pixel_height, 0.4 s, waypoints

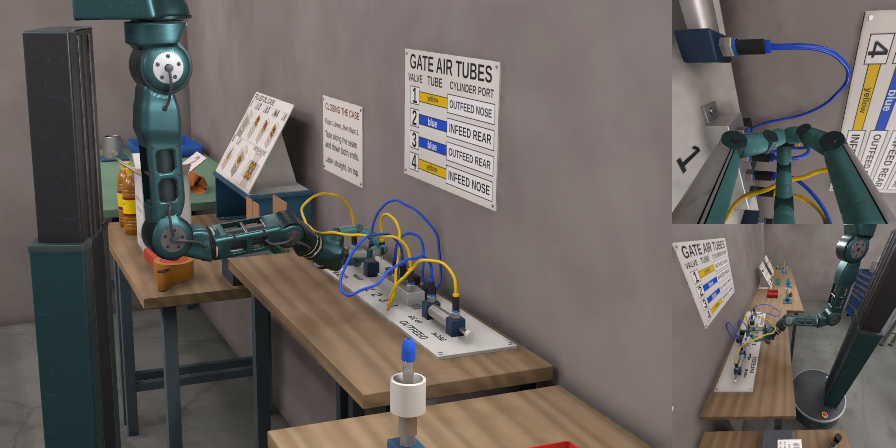R 90 591 2263, 94 4 34, 21 -85 -48, 4, tips 0 -5 147, 6 4 149, -16 10 153. Base. Camera 697, 0 23 97, 100 1 0

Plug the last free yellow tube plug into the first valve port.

R383253089500500504532t500524481i468482467m543475459 B500500500
